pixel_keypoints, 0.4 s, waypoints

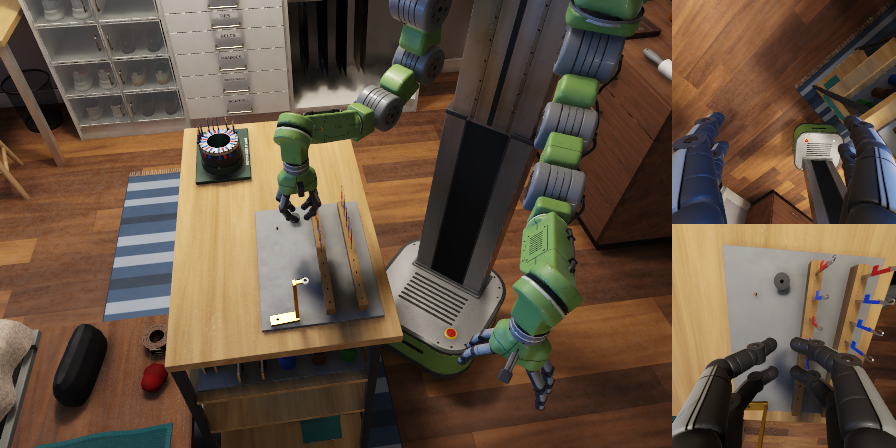R -93 -32 1308, 0 67 74, 97 -18 16, 13, tips 18 -15 147, 18 15 146, -18 14 147, -18 -15 146. L 306 271 934, 0 68 74, -82 -43 39, 126, tips 18 74 147, 18 -74 147, -18 -74 147, -18 74 147. Base. Camera 1908, 0 -68 -74

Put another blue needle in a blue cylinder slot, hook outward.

R483459471479512473490510471t500500500i500499500m500500500r500500500 L684671500630690500705754500 B500500500
